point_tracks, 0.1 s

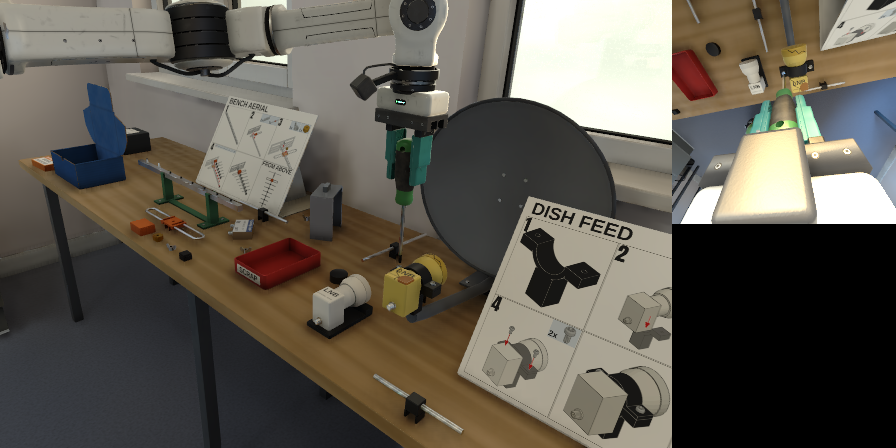R 105 -77 744, -2 92 39, 69 30 -66, 33. Base. Camera 526, 2 -92 -39
0: (411.6, 90.3, 0.697)
1: (391.6, 168.2, 0.762)
2: (419.3, 176.2, 0.727)
base: (0.000, 0.000, 0.000)

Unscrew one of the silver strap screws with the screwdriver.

0: (412.0, 89.7, 0.698)
1: (403.1, 169.6, 0.754)
2: (407.8, 173.5, 0.736)
